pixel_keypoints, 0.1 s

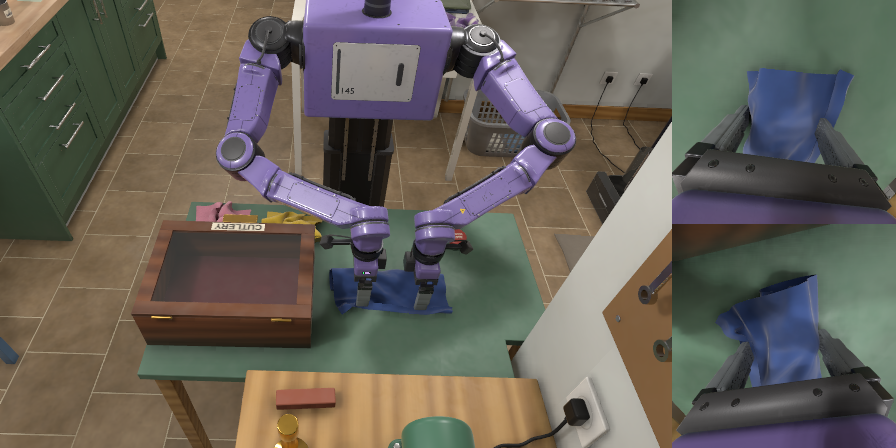R 61 142 1118, -4 68 73, 0 -73 68, 90. L 196 150 1122, -3 68 73, 0 73 -68, 93. Base. Camera 931, 4 -68 -73

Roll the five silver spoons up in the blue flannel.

R529540500 L589545499583620501578566497 B500500500
